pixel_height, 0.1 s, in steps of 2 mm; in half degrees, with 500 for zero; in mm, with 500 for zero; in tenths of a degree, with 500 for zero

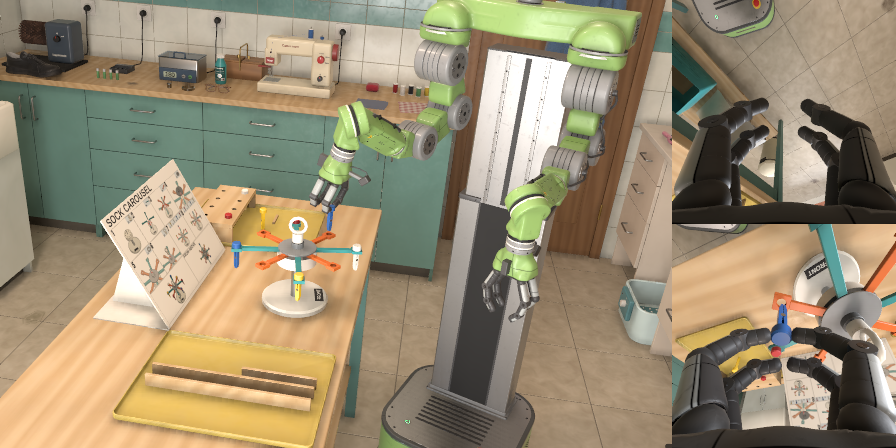R 17 723 1629, -23 97 10, -43 -1 -90, 18, tips 19 -19 131, 18 15 131, -18 10 130, -18 -11 130. L 438 808 1323, 0 100 0, 69 0 -72, 35, tips 18 26 147, 18 -25 147, -18 -26 147, -18 26 147. Base. Camera 1809, 3 43 90, 100 -7 0

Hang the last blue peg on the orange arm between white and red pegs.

R323208541501500500485t500502499i500497498m500500500r500500500 L506307501i500500500m500500500r500500500 B500500500
